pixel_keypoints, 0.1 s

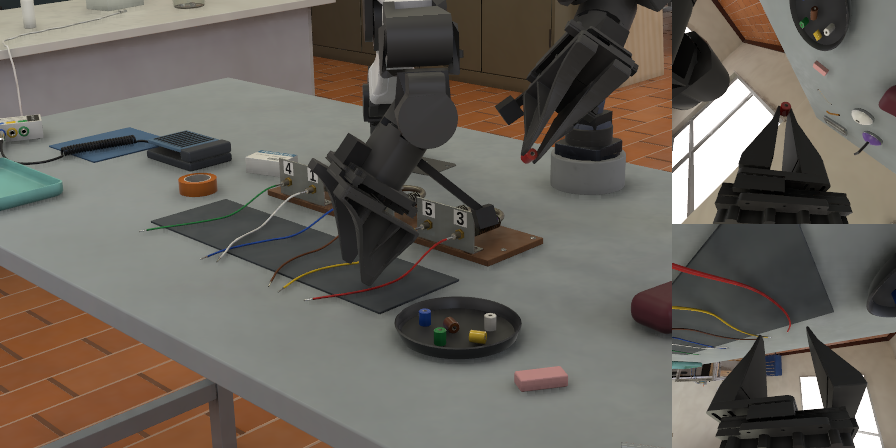R 27 43 1202, -55 82 15, 33 37 -87, 56. L 193 -73 1093, -39 70 -59, 83 55 10, 11. Camera 1293, -4 -94 -33

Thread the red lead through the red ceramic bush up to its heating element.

R586418499512536498537578498 L729275499710400496689378496
